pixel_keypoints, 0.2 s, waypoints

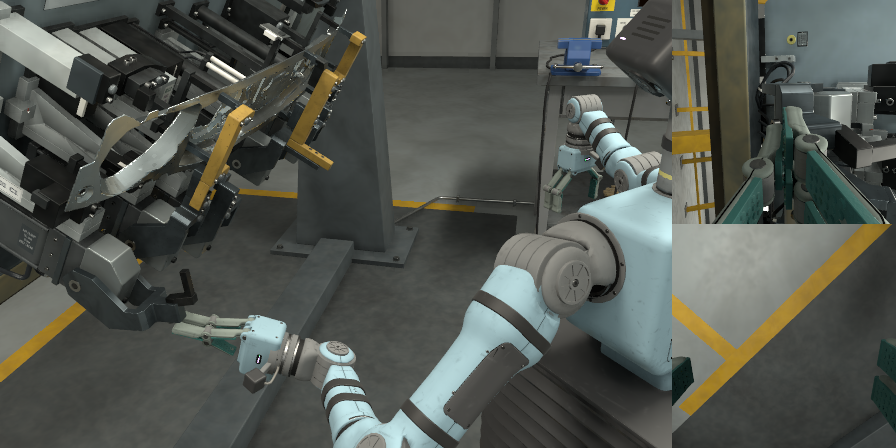R 567 -49 1484, 5 90 43, -88 24 -40, 120. L -228 157 944, -96 -26 0, 23 -84 -49, 0. Camera 1373, -5 -90 -43

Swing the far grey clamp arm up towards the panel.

R741398500756459500714479500 L427684499352644499351659499
